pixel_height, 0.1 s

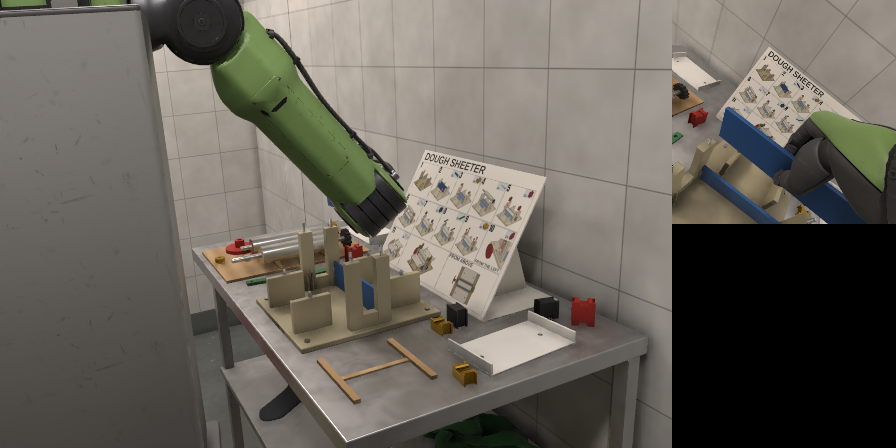R -3 294 1176, 5 100 4, 86 -7 51, 0, tips 15 39 124, 20 56 125, 4 54 125, -13 51 122. Base. Camera 533, -2 28 96, 100 6 0

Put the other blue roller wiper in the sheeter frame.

R330204229505508511499t499519492i500487495m500494497r500499499 B500500500
